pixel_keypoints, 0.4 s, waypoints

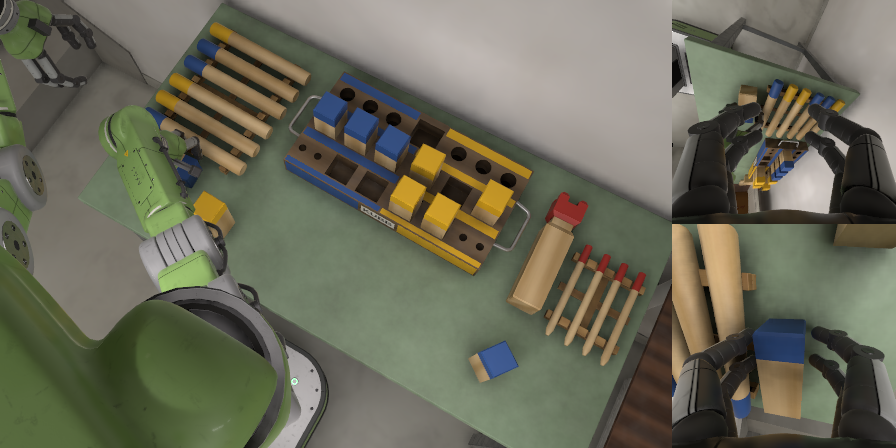R -315 -113 1274, 10 14 98, -43 90 -9, 61, tips 18 -38 147, 18 39 146, -18 38 147, -18 -39 147. L -466 -293 1124, 38 22 90, 17 -97 16, 52, tips 19 34 146, 18 -34 146, -18 -34 147, -18 34 146. Base. Camera 1199, -2 -31 -95

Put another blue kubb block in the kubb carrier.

R324394500352400499340433501t500513498i500484498m500484497r500516498 L187207500247231499238282500t500500500i500499500m500499500r500500500 B500500500
